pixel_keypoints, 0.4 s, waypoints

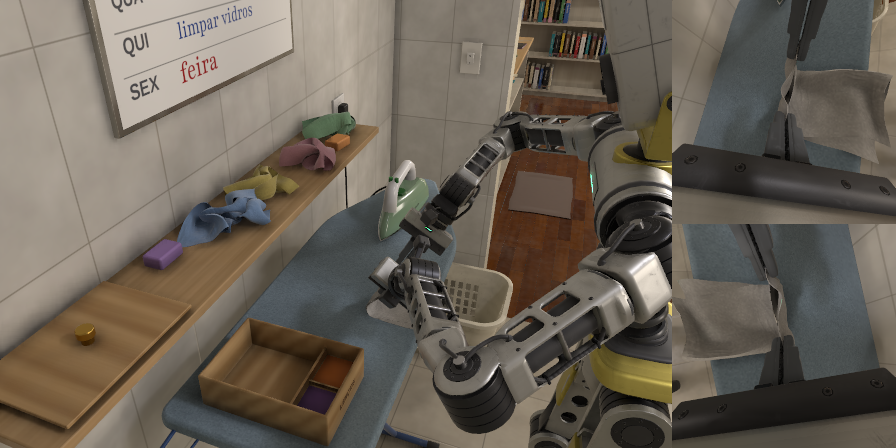R 142 93 1235, -57 80 20, -81 -59 5, 2. L 105 140 1158, -19 24 95, 78 63 0, 2. Base. Camera 1653, -2 -87 -50

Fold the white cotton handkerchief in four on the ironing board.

R609505491580575492570563492 L581596491568613492557600491
